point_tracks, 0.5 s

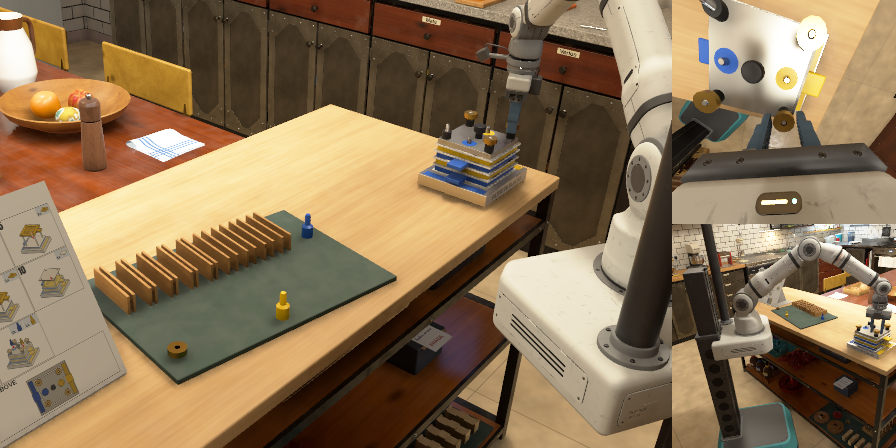R 389 -219 1778, -5 88 47, 29 -44 85, 35. Base. Camera 775, 5 -88 -48
0: (520.6, 70.4, 1.722)
1: (510.6, 127.5, 1.755)
2: (513.1, 119.3, 1.802)
base: (0.000, 0.000, 0.000)

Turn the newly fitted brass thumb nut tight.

0: (520.6, 70.3, 1.722)
1: (522.9, 126.8, 1.763)
2: (501.1, 119.9, 1.794)
